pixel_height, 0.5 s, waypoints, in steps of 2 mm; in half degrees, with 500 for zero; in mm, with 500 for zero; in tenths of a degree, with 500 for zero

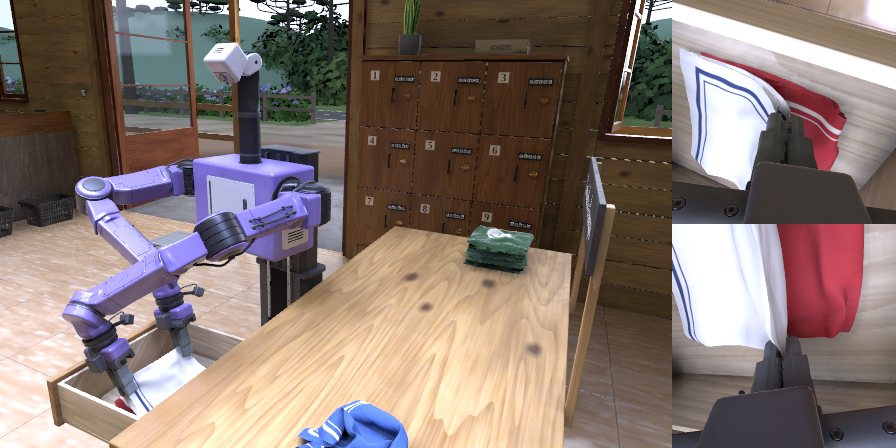R -382 683 1084, 24 96 -14, -86 28 42, 6. L -462 684 922, 32 95 1, -86 28 42, 6. Base. Camera 1414, 1 29 96, 100 -2 0

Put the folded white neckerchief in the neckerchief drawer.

R177357349500500501501 L120396349500500501499 B500500500
